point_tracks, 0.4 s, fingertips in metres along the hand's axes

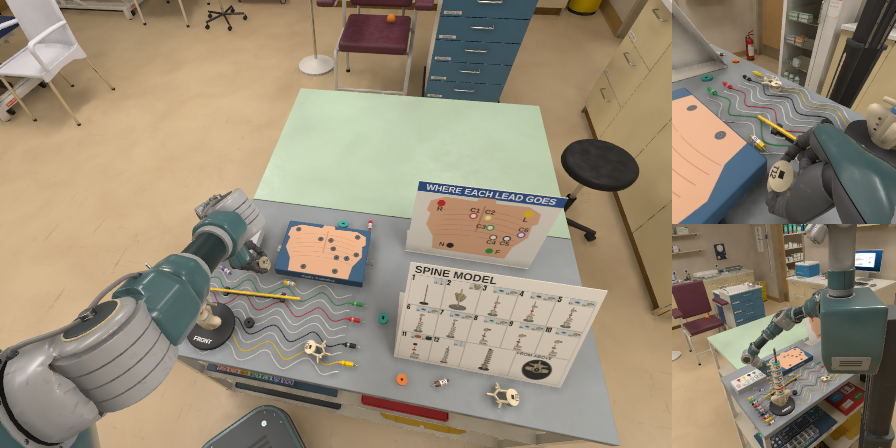R -226 122 1055, 52 41 75, 18 80 -57, 23, tips 15 21 124, 15 72 125, 6 45 62, -10 43 56, -22 42 51. Base. Camera 969, -5 -58 -82
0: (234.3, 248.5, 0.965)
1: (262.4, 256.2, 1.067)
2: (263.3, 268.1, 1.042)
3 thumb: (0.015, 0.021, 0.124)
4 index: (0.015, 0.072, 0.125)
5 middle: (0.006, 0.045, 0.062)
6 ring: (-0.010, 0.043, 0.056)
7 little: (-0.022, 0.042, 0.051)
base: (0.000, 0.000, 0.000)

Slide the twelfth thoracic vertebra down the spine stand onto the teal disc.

0: (220.8, 228.4, 0.896)
1: (253.3, 245.7, 0.984)
2: (251.0, 253.9, 0.968)
3 thumb: (0.016, 0.035, 0.121)
4 index: (0.017, 0.059, 0.123)
5 middle: (0.006, 0.045, 0.063)
6 ring: (-0.010, 0.044, 0.055)
